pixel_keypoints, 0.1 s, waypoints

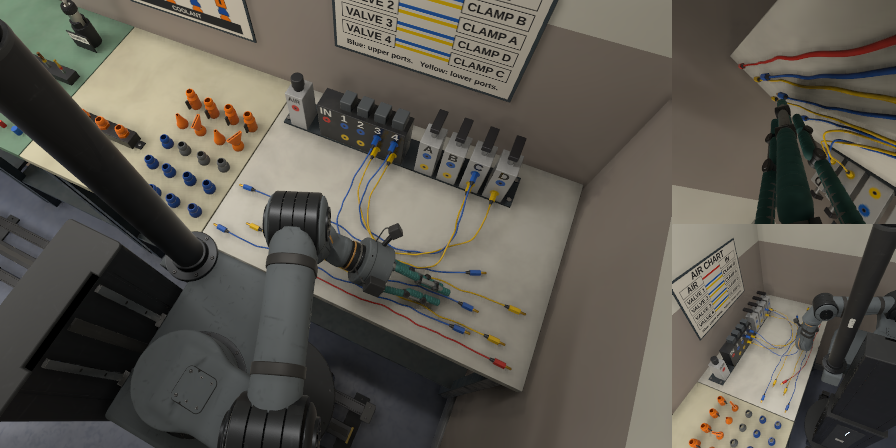R 223 149 946, 89 39 25, -37 28 89, 27. Base. Camera 979, -5 -41 -91

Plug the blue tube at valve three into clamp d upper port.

R572581500624608503613611497 B500500500
